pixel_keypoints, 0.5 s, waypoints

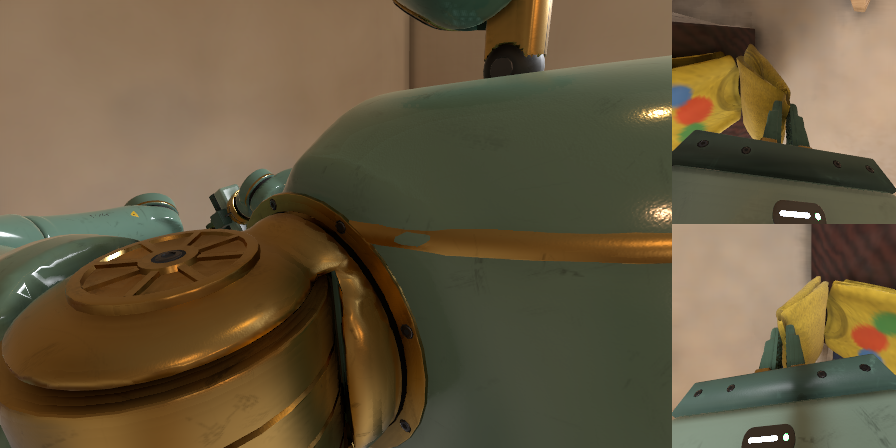R -271 11 853, -66 32 68, 45 89 1, 7. L -376 49 762, -46 24 85, -34 -94 8, 8. Base. Camera 487, -6 -94 -35

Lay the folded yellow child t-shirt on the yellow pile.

R438560449406579456411590455 L350614446340617452344633451 B500500500
